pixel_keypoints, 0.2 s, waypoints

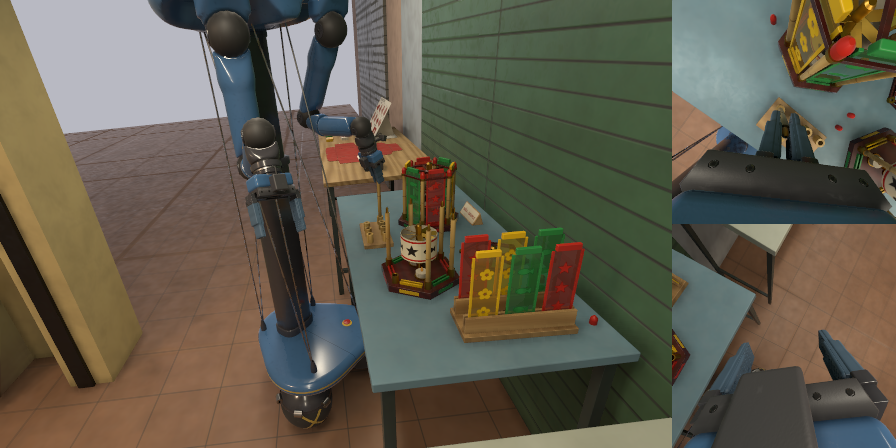R -122 11 829, 25 96 -9, -76 13 -63, 94. L 167 -177 1465, 35 77 54, 53 31 -79, 13. Base. Camera 1447, -9 -90 -42

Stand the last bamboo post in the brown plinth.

R432430499466501500422512499 L532381487543423490540421483 B500500500
